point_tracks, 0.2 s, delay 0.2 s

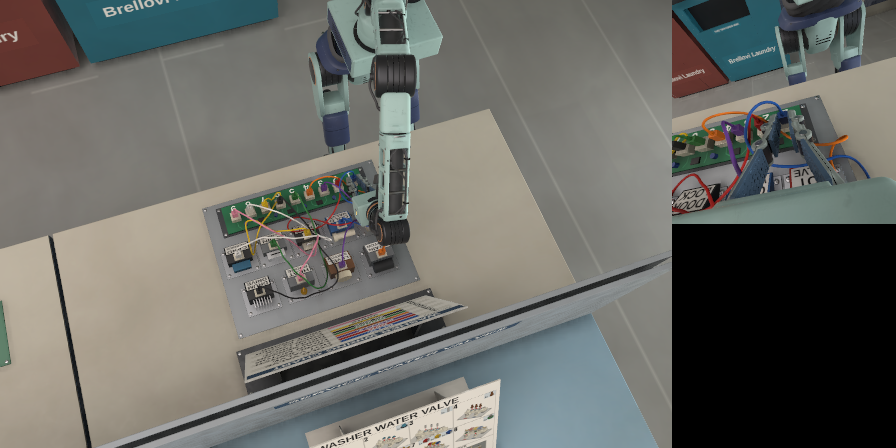R 53 -114 1647, -28 -47 84, 94 -29 16, 15. Base. Camera 1550, 3 -37 -93
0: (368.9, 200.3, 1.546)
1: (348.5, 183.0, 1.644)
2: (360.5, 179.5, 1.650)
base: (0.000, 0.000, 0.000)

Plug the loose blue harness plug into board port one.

0: (368.3, 201.0, 1.554)
1: (350.6, 183.2, 1.654)
2: (357.5, 181.2, 1.657)
